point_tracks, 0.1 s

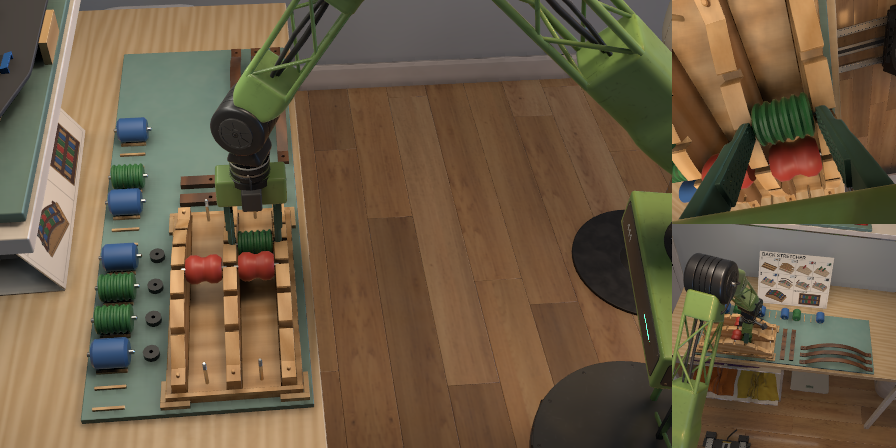R -137 22 1499, -1 75 66, 100 -6 8, 66. Base. Camera 2001, 1 -68 -73
0: (249.9, 180.0, 1.421)
1: (228.3, 237.5, 1.496)
2: (279.5, 234.4, 1.503)
base: (0.000, 0.000, 0.000)

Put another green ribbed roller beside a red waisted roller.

0: (249.7, 177.3, 1.416)
1: (228.1, 235.1, 1.492)
2: (279.4, 232.0, 1.498)
